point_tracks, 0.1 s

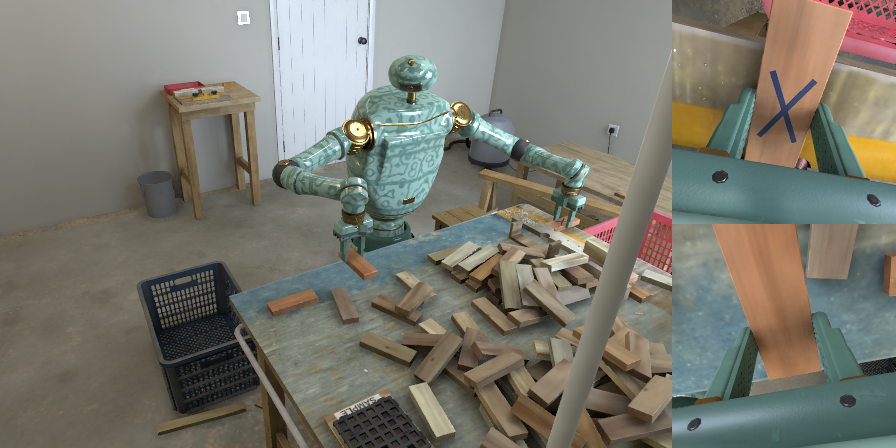R 50 94 1510, 0 88 48, -87 24 -44, 46. L 869 -10 1906, 0 87 49, 50 42 -75, 46. Base. Camera 935, 0 -87 -48
0: (352.3, 219.1, 1.452)
1: (360.6, 251.0, 1.524)
2: (342.1, 256.8, 1.495)
10: (568.7, 192.1, 1.847)
11: (568.8, 224.0, 1.881)
12: (554.2, 216.8, 1.931)
base: (0.000, 0.000, 0.000)

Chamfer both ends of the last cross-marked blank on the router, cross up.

0: (352.4, 219.2, 1.451)
1: (359.4, 251.5, 1.521)
2: (343.6, 256.4, 1.497)
10: (569.7, 193.6, 1.844)
11: (568.7, 225.1, 1.880)
12: (556.1, 219.0, 1.923)
